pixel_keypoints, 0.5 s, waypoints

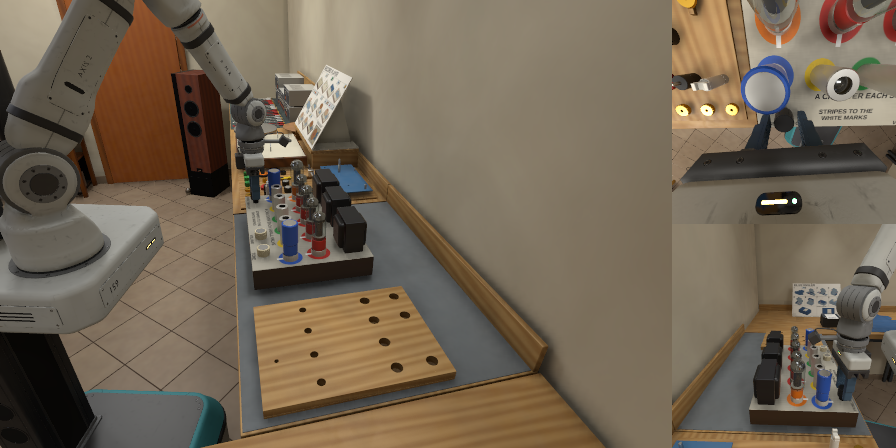R -229 -90 1063, -3 88 48, 31 46 -83, 38. Base. Camera 532, 3 -88 -48

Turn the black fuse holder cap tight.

R415368481416426482419437481 B500500500
